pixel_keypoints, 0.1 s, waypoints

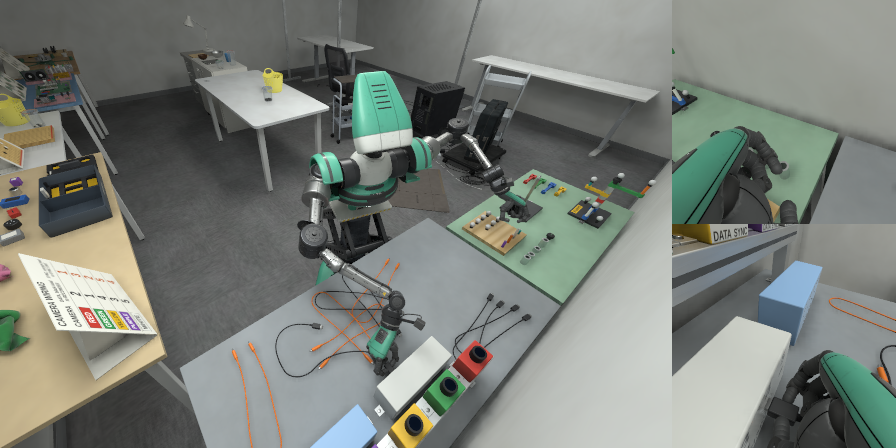R 165 458 880, 26 91 34, -79 40 -47, 6, tips 17 32 107, 18 60 108, 6 45 63, -10 43 56, -22 42 51. L 722 -2 1146, -5 98 22, -100 -6 4, 17, tips 17 -25 106, 17 -70 108, 6 -44 74, -10 -40 66, -21 -39 60. Base. Camera 1748, 2 -74 -68

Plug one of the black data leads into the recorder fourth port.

R546675493555716491551720497t505520489i504479485m500499501r500500500l501499501 L680454499668497500681499499t500502500i500501500m500501500r500500499l500500500 B500501501
